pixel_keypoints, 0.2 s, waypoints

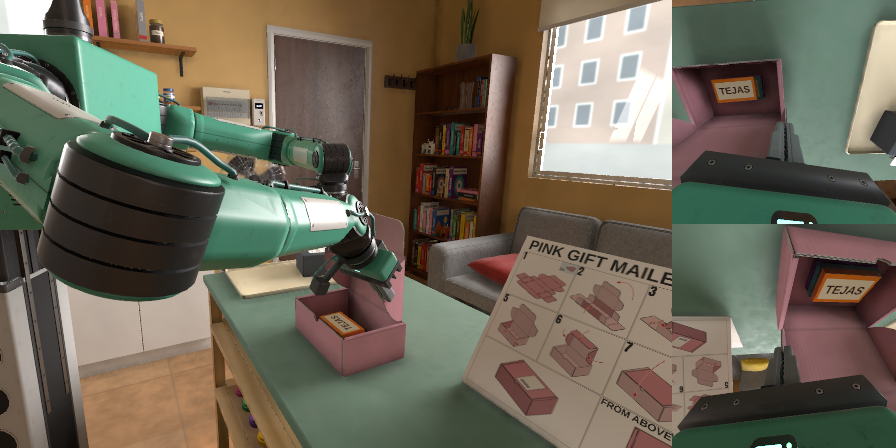R 96 133 741, 44 66 60, -71 -15 69, 2. L -10 54 936, 0 98 21, -26 -21 94, 2. Base. Camera 436, 1 -98 -21

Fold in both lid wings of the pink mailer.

R515542531547604514541601511 L497459491495532486498534495 B500500500
